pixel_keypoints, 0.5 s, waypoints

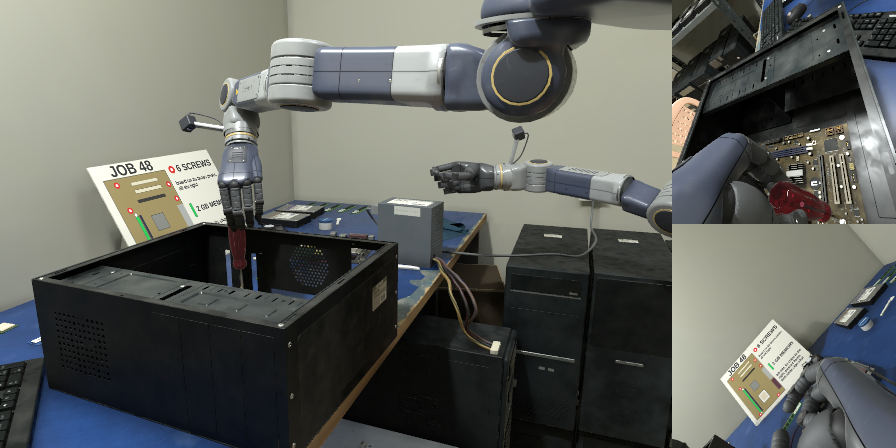R 236 -112 1229, -85 18 -49, -52 -20 83, 8, tips 18 31 106, 18 63 108, 7 44 74, -10 40 66, -21 39 60. L -184 -6 980, 4 94 35, -3 -35 94, 22, tips 20 -29 124, 17 -68 124, 3 -64 124, -13 -62 121, -28 -65 109. Base. Camera 411, -2 -97 -24

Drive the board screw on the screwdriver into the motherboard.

R637416500t500499500i500500500m500500500r500500500l500500500 L393401502401492494400499509t500463483i503526490m501510496r500500500l500499500 B500500500
